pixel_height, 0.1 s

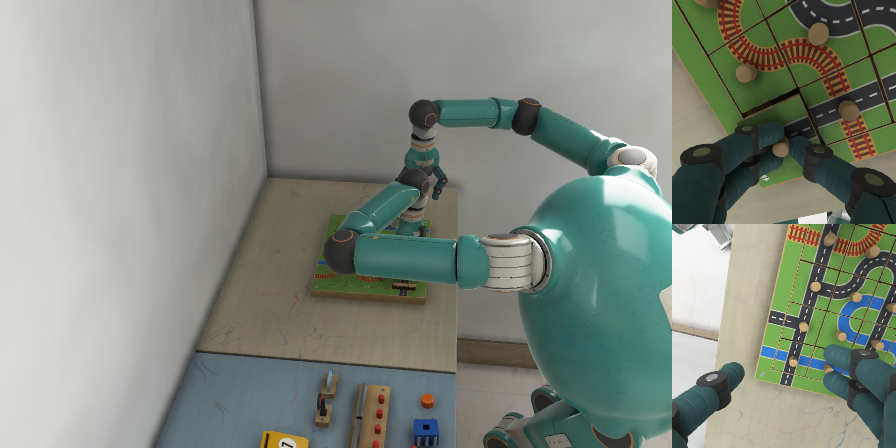R 197 1046 1658, 1 100 0, -99 1 -16, 60, tips 0 -39 145, 12 38 146, -12 38 146. L 149 1150 1482, -6 99 -15, 60 16 78, 3, tips 0 12 146, 12 -8 147, -12 -8 146. Base. Camera 1199, -1 56 83, 100 2 0

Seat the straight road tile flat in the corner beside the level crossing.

R420195153500500500499t500501500i500500500m500500500 L405269048504499498497t500498499i500503499m500501500 B500500500
